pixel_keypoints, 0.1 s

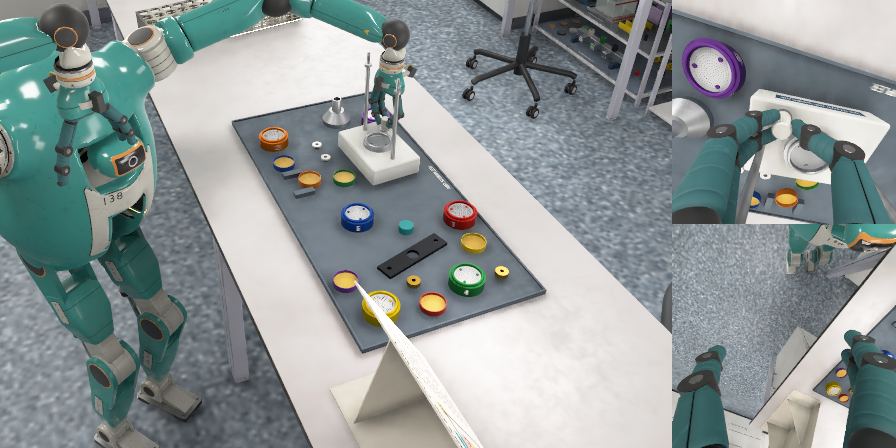R -413 -118 1269, -1 76 65, 53 -55 65, 126, tips 0 -75 146, 12 74 147, -12 74 147. L 127 -264 1876, -4 75 66, 58 55 -60, 10, tips 0 14 145, 12 -12 146, -12 -13 146. Base. Camera 1108, 1 -76 -65

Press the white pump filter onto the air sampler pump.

R246304500228427500291365500 L553281499551345501546340498t500481491i500515494m500516493 B500500500
